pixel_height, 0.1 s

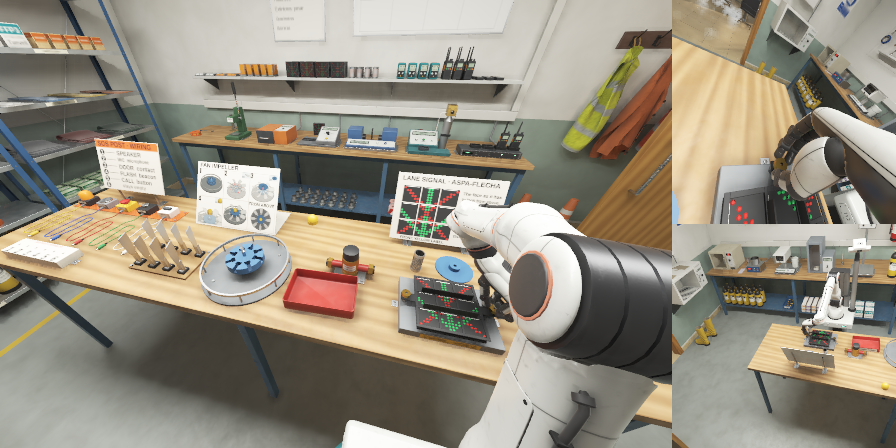R 463 582 384, 4 100 -4, 71 -6 -70, 16, tips 21 48 176, 33 86 177, 9 85 177, -14 59 81, -31 59 73. Base. Camera 655, 0 59 81, 100 0 0

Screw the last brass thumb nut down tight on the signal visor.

R494306073499551501485t501516495i499495498m500494497r499501499l500500499 B500500500
